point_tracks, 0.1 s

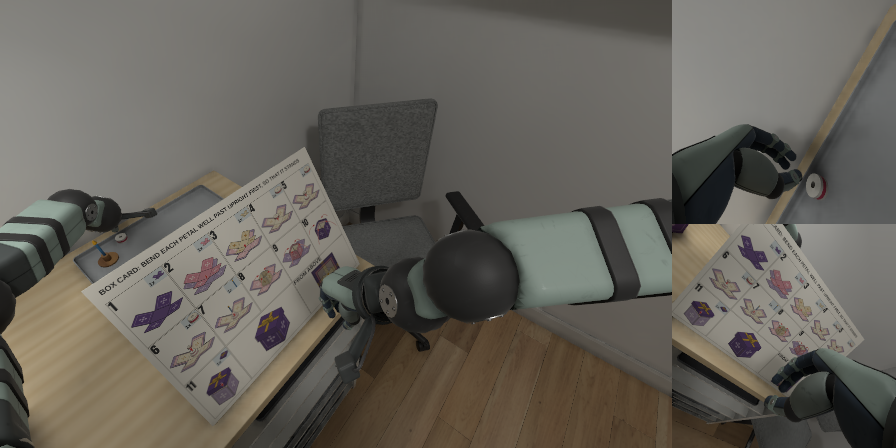R 8 138 478, 0 69 72, -62 -57 55, 14, tips 12 26 105, 20 53 105, 5 53 105, -8 34 55. L -548 3 783, -27 55 79, 62 73 -30, 10, tips 13 -29 104, 20 -51 105, 5 -51 105, -8 -34 55. Base. Camera 613, 0 -69 -72
0: (341.1, 268.3, 0.391)
1: (347.3, 323.7, 0.469)
2: (333.2, 307.3, 0.487)
3: (0.012, 0.026, 0.105)
4: (0.020, 0.053, 0.105)
5: (0.005, 0.053, 0.105)
6: (-0.008, 0.034, 0.055)
10: (95.8, 193.9, 0.688)
11: (114.3, 228.8, 0.779)
12: (109.3, 220.0, 0.788)
13: (0.013, -0.029, 0.104)
14: (0.020, -0.051, 0.105)
15: (0.005, -0.051, 0.105)
16: (-0.008, -0.034, 0.055)
base: (0.000, 0.000, 0.000)

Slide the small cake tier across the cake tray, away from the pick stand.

0: (341.3, 268.4, 0.391)
1: (347.4, 323.9, 0.469)
2: (333.3, 307.3, 0.487)
3: (0.012, 0.025, 0.104)
4: (0.019, 0.053, 0.105)
5: (0.005, 0.052, 0.105)
10: (97.3, 195.8, 0.693)
11: (115.8, 230.7, 0.783)
12: (110.4, 221.1, 0.792)
13: (0.013, -0.026, 0.105)
14: (0.020, -0.052, 0.106)
15: (0.005, -0.052, 0.106)
16: (-0.008, -0.034, 0.056)
